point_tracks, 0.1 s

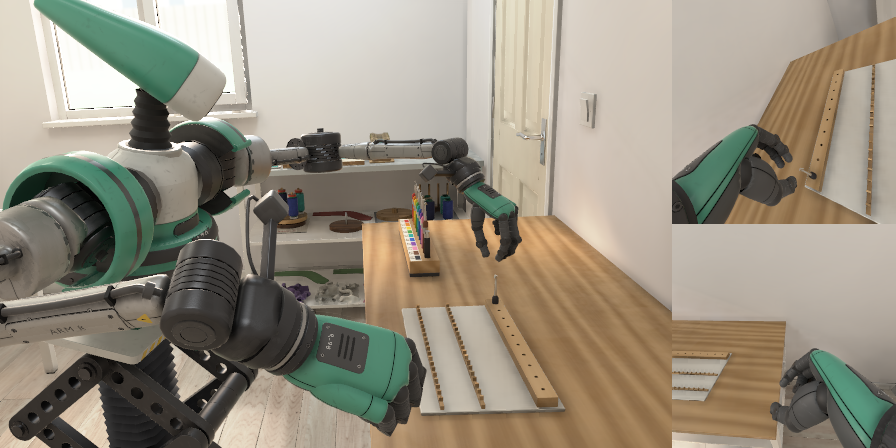R 45 158 566, 20 60 78, 96 3 -27, 13, tips 15 27 124, 15 67 126, 6 44 74, -10 41 66, -21 39 60. L 310 56 1170, 9 96 26, -69 -13 71, 19, tips 15 -30 125, 24 -64 125, 6 -63 125, -10 -40 66, -21 -39 60. Base. Camera 522, -5 -96 -28
0: (361.6, 332.0, 0.473)
1: (365.2, 387.2, 0.570)
2: (399.7, 390.9, 0.561)
3: (0.015, 0.027, 0.124)
4: (0.015, 0.067, 0.126)
5: (0.006, 0.044, 0.074)
6: (-0.010, 0.041, 0.066)
7: (-0.021, 0.039, 0.060)
10: (491.2, 191.8, 1.139)
11: (484.0, 249.7, 1.183)
12: (501.3, 252.8, 1.156)
13: (0.015, -0.030, 0.125)
14: (0.024, -0.064, 0.125)
15: (0.006, -0.063, 0.125)
16: (-0.010, -0.040, 0.066)
17: (-0.021, -0.039, 0.060)
base: (0.000, 0.000, 0.000)

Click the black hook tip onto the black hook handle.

0: (361.4, 331.9, 0.473)
1: (365.0, 387.1, 0.571)
2: (399.5, 390.8, 0.562)
4: (0.015, 0.066, 0.125)
10: (492.5, 200.8, 1.136)
11: (485.2, 258.6, 1.181)
12: (502.6, 261.9, 1.153)
13: (0.015, -0.030, 0.124)
15: (0.006, -0.064, 0.125)
17: (-0.021, -0.038, 0.059)
